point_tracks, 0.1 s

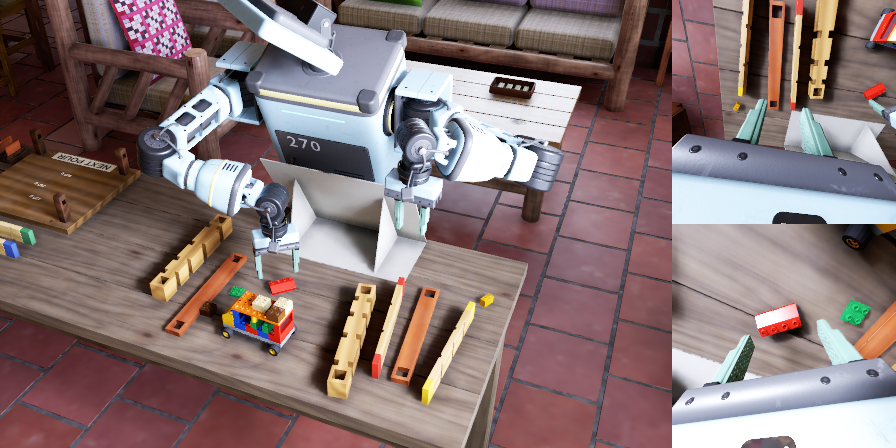R -149 117 1873, 1 82 57, -96 16 -21, 82. L 162 3 1587, 1 81 58, -89 -26 38, 43. Base. Camera 1244, -2 -81 -58
0: (273.7, 230.5, 1.804)
1: (296.1, 265.3, 1.884)
2: (257.0, 272.4, 1.862)
10: (412.8, 177.1, 1.517)
11: (396.7, 220.6, 1.599)
12: (423.6, 228.0, 1.575)
base: (0.000, 0.000, 0.000)

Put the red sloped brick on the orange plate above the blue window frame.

0: (276.6, 231.5, 1.809)
1: (298.5, 265.4, 1.891)
2: (260.2, 274.2, 1.864)
10: (412.8, 177.2, 1.517)
11: (396.6, 220.6, 1.598)
12: (423.6, 228.1, 1.575)
